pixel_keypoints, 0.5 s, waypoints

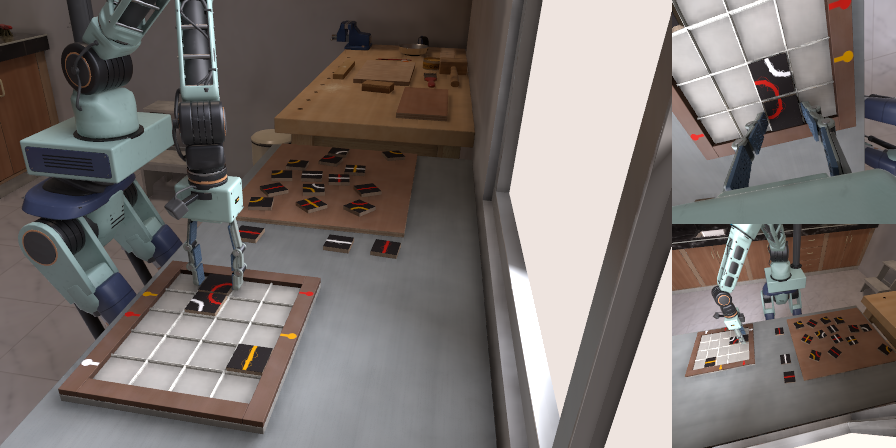R -212 91 989, -1 89 46, -98 -10 16, 61. Base. Camera 573, 2 -89 -45

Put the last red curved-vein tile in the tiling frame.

R376470495405565494358556495 B500500500
